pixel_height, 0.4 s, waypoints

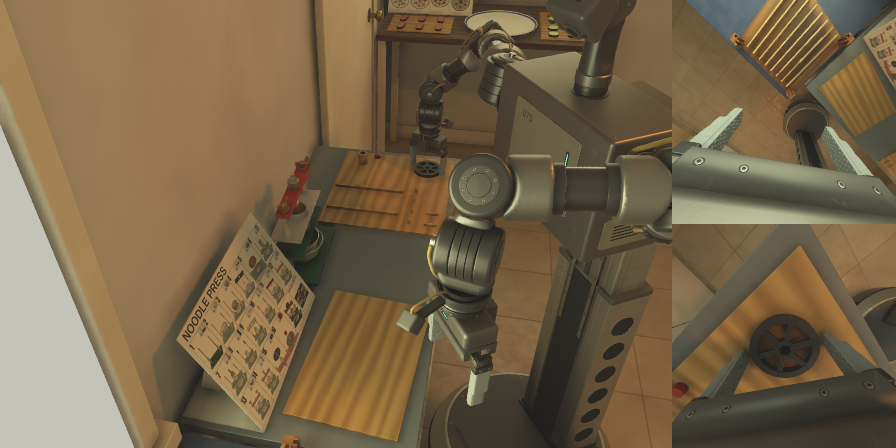R 268 1143 1773, 0 100 0, 76 0 -65, 105. L 143 698 570, 0 100 0, -31 0 95, 110. Base. Camera 1168, -2 61 79, 100 4 0

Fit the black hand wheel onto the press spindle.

R427166022 L454361471500500500500 B500500500
